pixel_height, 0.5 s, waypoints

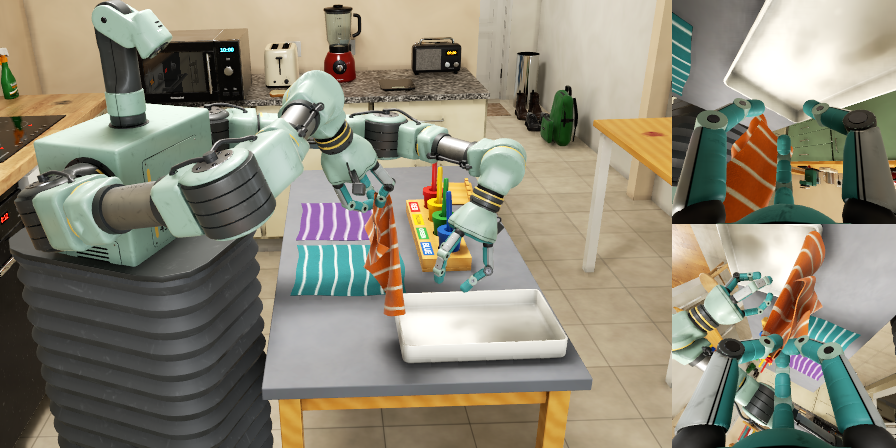R 53 448 1093, 40 85 34, -87 24 42, 0, tips 0 -10 144, 2 4 141, -8 2 143. L 199 625 1137, -42 88 -21, 88 35 -32, 50, tips 0 33 147, 29 -17 147, -28 -16 146. Base. Camera 739, -1 41 91, 100 3 0

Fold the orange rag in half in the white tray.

R373201292498494498526t500523485i478484478m529486475 L448276114500500500501t500500500i500500500m500500500 B500500500
